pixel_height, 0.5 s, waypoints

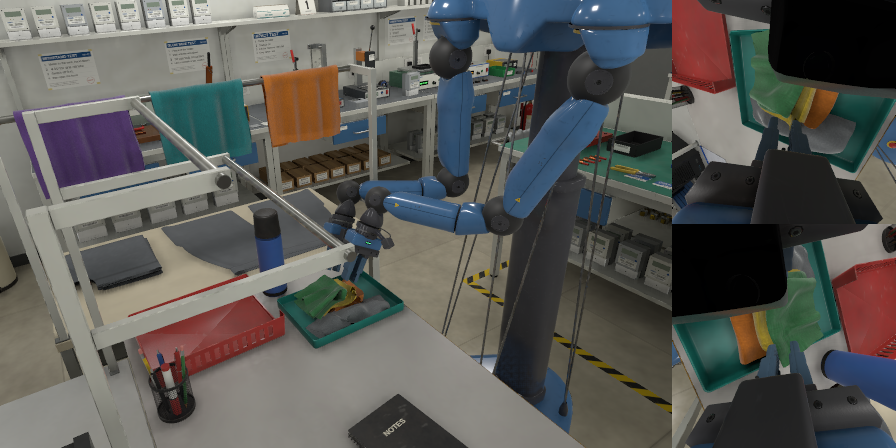R -49 751 1225, -27 84 -48, -81 -46 -36, 18. L 2 730 1137, -39 88 -28, 81 47 35, 18. Base. Camera 834, -2 45 89, 100 5 0

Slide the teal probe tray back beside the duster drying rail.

R333257111508499499504 L352268126509499498504 B500500500
